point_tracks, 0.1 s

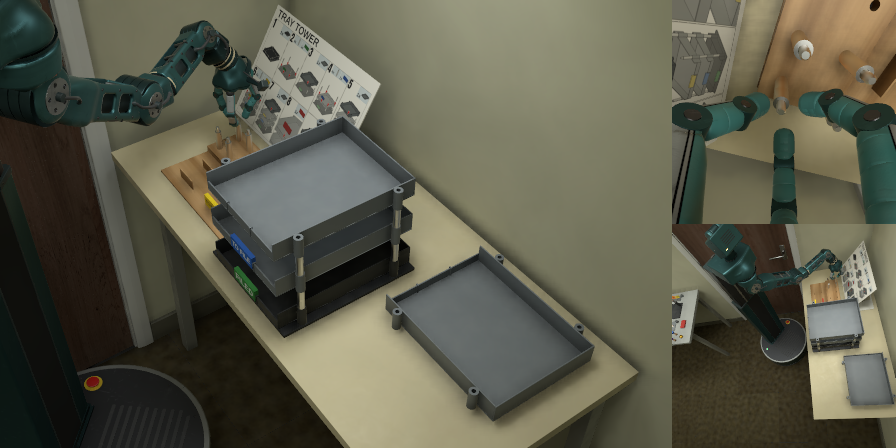R -240 -262 2127, 0 73 68, -91 29 -31, 28, tips 0 -22 152, 19 11 152, -19 11 152. Base. Camera 1363, 0 -73 -68
0: (231.4, 72.1, 2.045)
1: (244.5, 112.0, 2.134)
2: (225.9, 116.9, 2.119)
3: (0.000, -0.022, 0.152)
4: (0.019, 0.011, 0.152)
5: (-0.019, 0.011, 0.152)
base: (0.000, 0.000, 0.000)

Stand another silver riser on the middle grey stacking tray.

0: (233.3, 78.1, 2.057)
1: (246.3, 117.2, 2.147)
2: (227.9, 122.2, 2.132)
